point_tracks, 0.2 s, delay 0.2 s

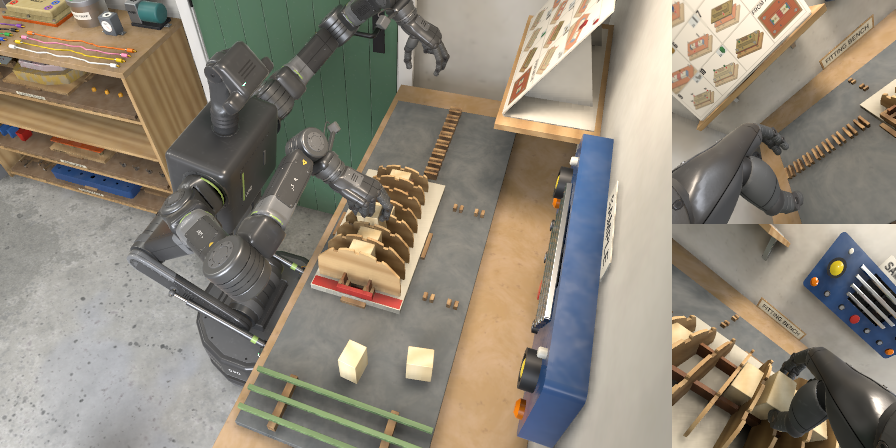R 78 -28 1213, 20 66 72, 92 14 -38, 47, tips 14 16 124, 24 78 125, 6 78 125, -10 43 56, -22 42 51. L 237 -425 1424, 7 62 78, -93 -25 28, 62, tips 15 -8 124, 24 -85 126, 7 -85 126, -10 -40 66, -21 -39 59. Base. Camera 1071, -8 -64 -76
0: (360.3, 172.9, 1.126)
1: (355.2, 209.1, 1.225)
2: (382.7, 212.8, 1.200)
3: (0.014, 0.016, 0.124)
4: (0.024, 0.078, 0.125)
5: (0.006, 0.078, 0.125)
6: (-0.010, 0.043, 0.056)
7: (-0.022, 0.042, 0.051)
10: (425.3, 25.7, 1.330)
11: (407.9, 63.5, 1.436)
12: (437.4, 68.6, 1.413)
13: (0.015, -0.008, 0.124)
14: (0.024, -0.085, 0.126)
15: (0.007, -0.085, 0.126)
16: (-0.010, -0.040, 0.066)
17: (-0.021, -0.039, 0.059)
base: (0.000, 0.000, 0.000)

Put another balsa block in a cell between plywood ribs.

0: (371.5, 184.5, 1.140)
1: (363.1, 218.0, 1.239)
2: (384.5, 222.6, 1.224)
3: (0.016, 0.028, 0.123)
4: (0.023, 0.072, 0.125)
5: (0.006, 0.072, 0.124)
6: (-0.010, 0.044, 0.056)
7: (-0.021, 0.041, 0.052)
10: (425.3, 25.7, 1.330)
11: (407.9, 63.6, 1.436)
12: (437.5, 68.6, 1.413)
16: (-0.010, -0.040, 0.065)
